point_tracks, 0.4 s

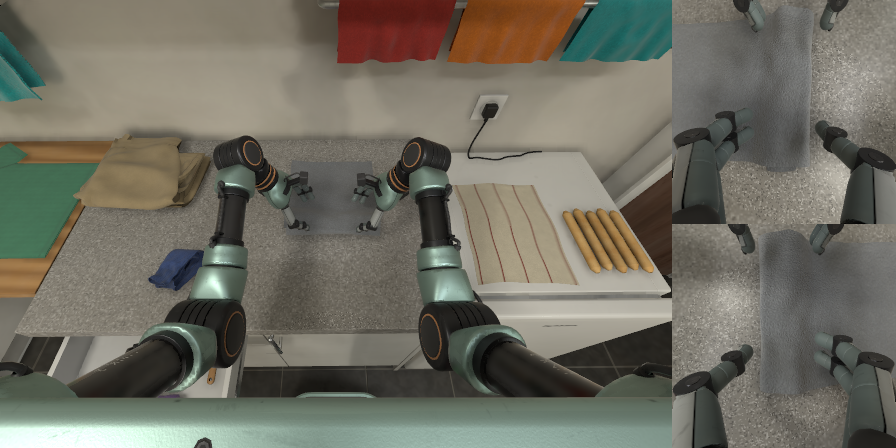R 61 -28 759, -47 41 78, 0 -89 46, 68, tips 0 -43 145, 12 42 147, -12 42 146. L -76 -33 761, 47 41 78, 0 89 -46, 68, tips 0 44 145, 12 -42 147, -12 -42 147. Base. Head 0 56. Camera 829, 0 -55 -83
0: (388.2, 187.9, 0.665)
1: (359.9, 227.3, 0.738)
2: (358.5, 197.0, 0.779)
3: (0.000, -0.043, 0.145)
4: (0.012, 0.042, 0.147)
5: (-0.012, 0.042, 0.146)
10: (275.2, 186.2, 0.667)
11: (304.0, 225.6, 0.740)
12: (305.7, 195.2, 0.781)
13: (0.000, 0.044, 0.145)
14: (0.012, -0.042, 0.147)
15: (-0.012, -0.042, 0.147)
base: (0.000, 0.000, 0.000)
head: (0.000, 0.980)

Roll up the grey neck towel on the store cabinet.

0: (388.2, 188.7, 0.666)
1: (360.3, 228.2, 0.740)
2: (358.8, 197.8, 0.781)
3: (0.000, -0.044, 0.146)
4: (0.012, 0.042, 0.146)
10: (274.8, 187.1, 0.668)
11: (303.7, 226.4, 0.742)
12: (305.4, 196.0, 0.782)
14: (0.012, -0.041, 0.147)
